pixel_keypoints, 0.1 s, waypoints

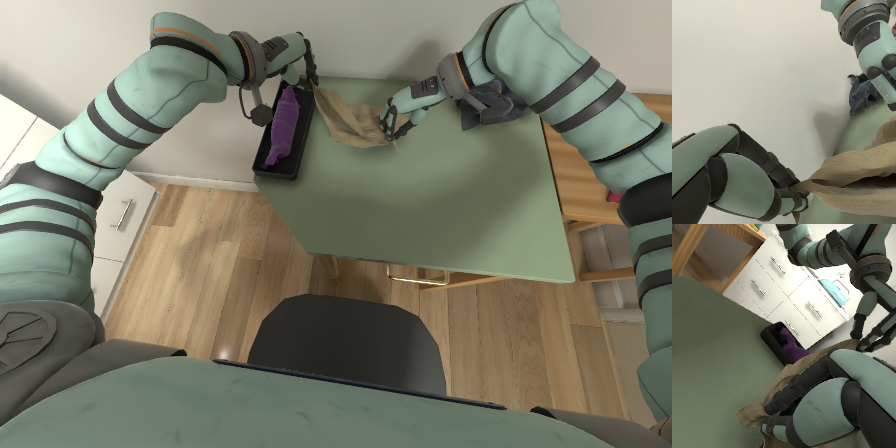R 114 -179 446, -13 33 93, -99 -7 -12, 0, tips 13 31 105, 18 42 105, 4 44 105. L -45 -258 405, 34 -1 94, -59 77 22, 0, tips 13 -32 106, 17 -43 106, 3 -40 106. Base. Camera 1202, -4 -33 -94

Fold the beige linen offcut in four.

R609240376573345410563341409t501514495i499492497m499498499 L433188433472288454480268450t501482494i500510496m501505497 B500500500
